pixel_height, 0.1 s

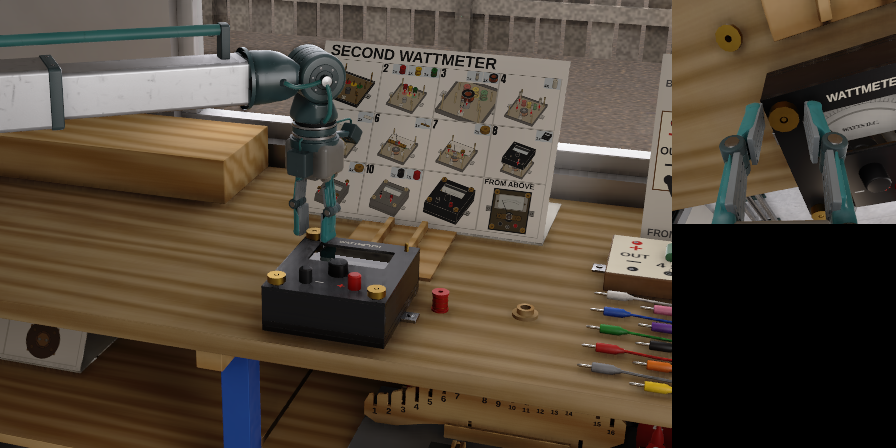R -27 617 1503, 0 100 0, 84 0 -54, 33. Base. Camera 702, 0 38 93, 100 -1 0

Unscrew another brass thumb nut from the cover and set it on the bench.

R314226085500578500500
